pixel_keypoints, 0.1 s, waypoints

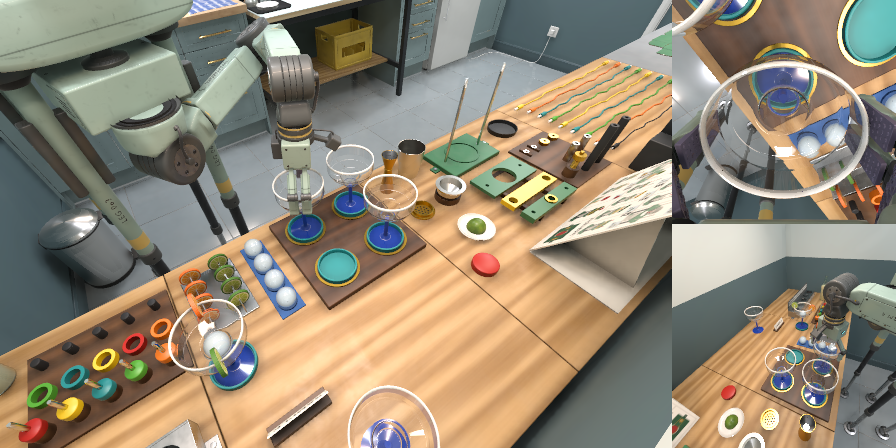R -77 -70 690, -2 68 73, 8 73 -68, 109. Base. Camera 605, -5 -67 -74

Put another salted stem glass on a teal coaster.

R460381499464422504464485494 B500500500
